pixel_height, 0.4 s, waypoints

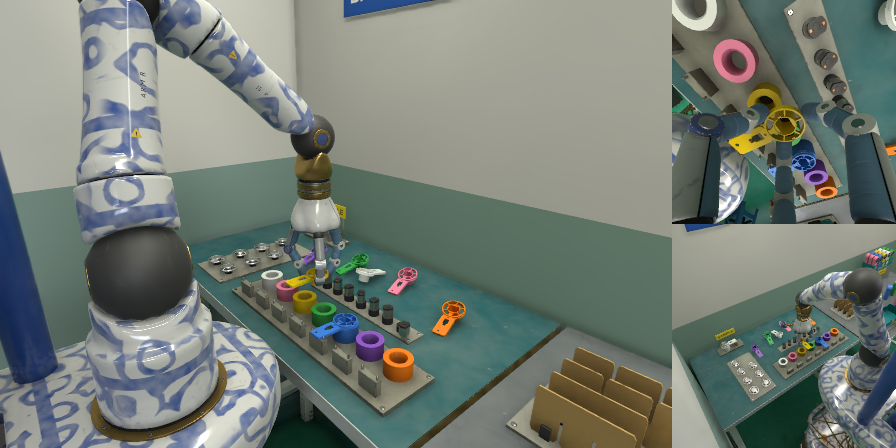R -38 334 696, 1 100 0, 94 -1 -34, 36, tips 0 -25 147, 24 14 147, -22 13 146. Base. Camera 416, 0 32 95, 100 1 0

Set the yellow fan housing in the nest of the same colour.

R302278071500501500485t500507498i492495497m507496498 B500500500
